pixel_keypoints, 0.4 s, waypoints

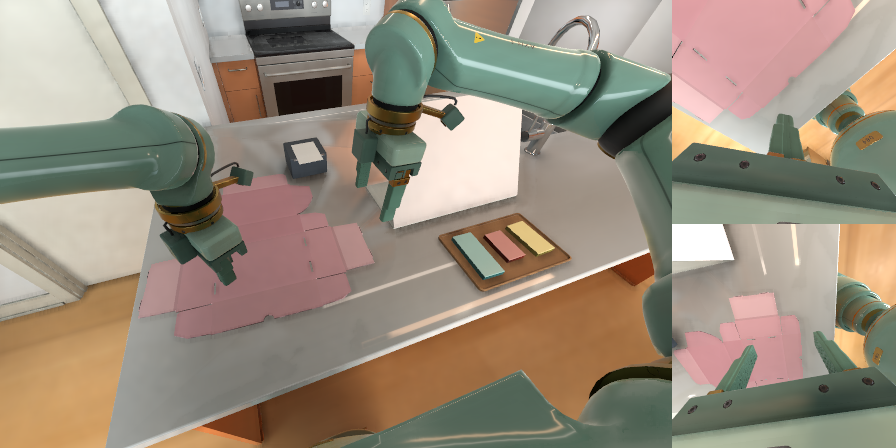R 63 -46 428, -7 70 71, 37 68 -63, 80. L -171 80 403, 2 74 67, 76 43 -50, 0. Base. Camera 521, 0 -68 -73

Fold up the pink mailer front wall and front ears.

R529382649526449615504492626 L429558714443632661442615675 B500500500
